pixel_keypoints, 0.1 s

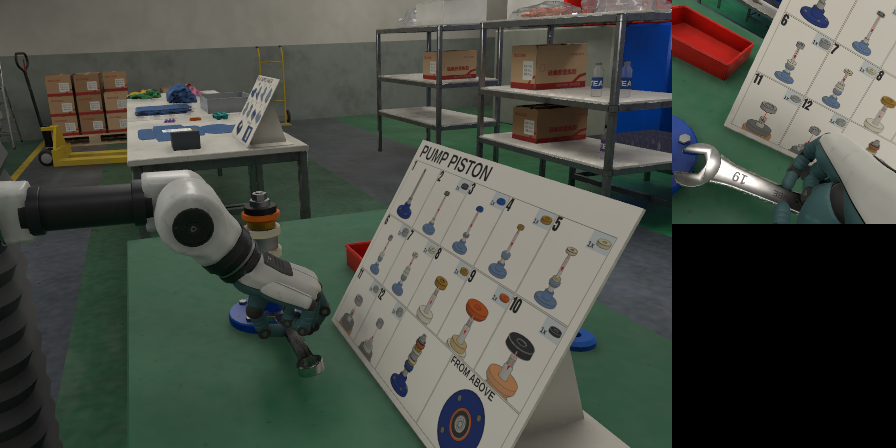R -57 147 804, 3 89 45, 98 -12 17, 6, tips 17 32 106, 18 61 109, 7 45 63, -11 43 56, -22 42 51. Base. Camera 1209, -4 -96 -29

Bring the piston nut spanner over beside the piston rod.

R450552505448672505463669504t502509494i502489494m500500500r500500500l501499500 B500500500
